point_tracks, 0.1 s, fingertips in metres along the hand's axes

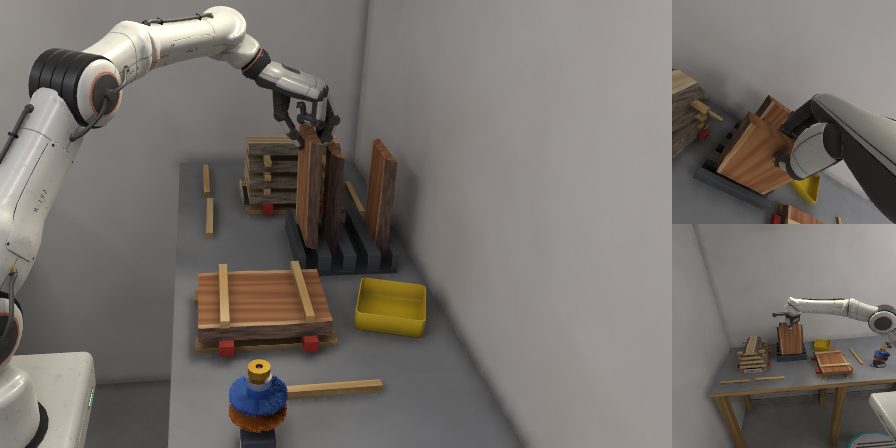R -60 -182 1426, 13 87 47, 97 -21 11, 16, tips 21 49 175, 33 86 177, 8 87 177, -14 60 80, -31 59 73. Base. Camera 741, 8 -89 -44
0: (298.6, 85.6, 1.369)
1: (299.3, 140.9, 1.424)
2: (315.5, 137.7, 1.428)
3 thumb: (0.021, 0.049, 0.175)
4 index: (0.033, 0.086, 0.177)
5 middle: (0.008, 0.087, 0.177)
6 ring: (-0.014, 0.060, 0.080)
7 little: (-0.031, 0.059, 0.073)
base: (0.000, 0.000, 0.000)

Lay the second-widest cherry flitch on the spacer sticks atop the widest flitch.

0: (302.9, 66.6, 1.340)
1: (303.6, 123.4, 1.394)
2: (313.4, 122.1, 1.397)
3 thumb: (0.026, 0.081, 0.162)
4 index: (0.031, 0.068, 0.171)
5 middle: (0.008, 0.072, 0.170)
6 ring: (-0.014, 0.061, 0.080)
7 little: (-0.031, 0.060, 0.073)
